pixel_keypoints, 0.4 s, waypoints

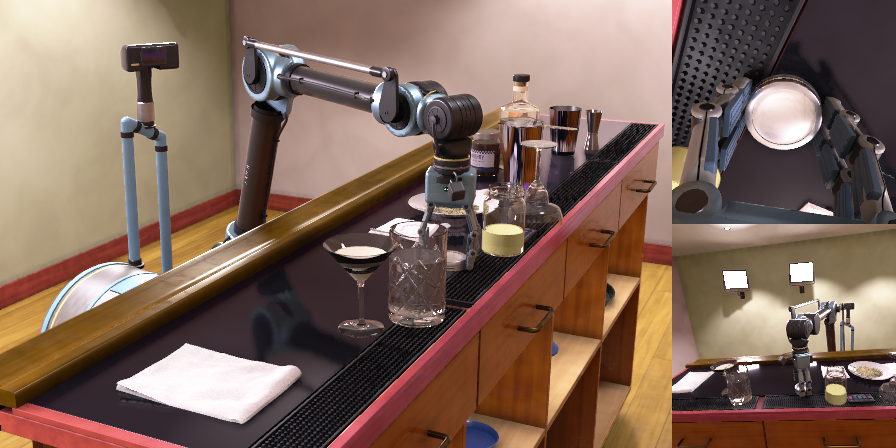R 203 56 1746, 0 96 29, -97 -7 22, 67. Camera 576, -1 -96 -29

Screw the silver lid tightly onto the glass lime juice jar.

R627344490644441499605445479
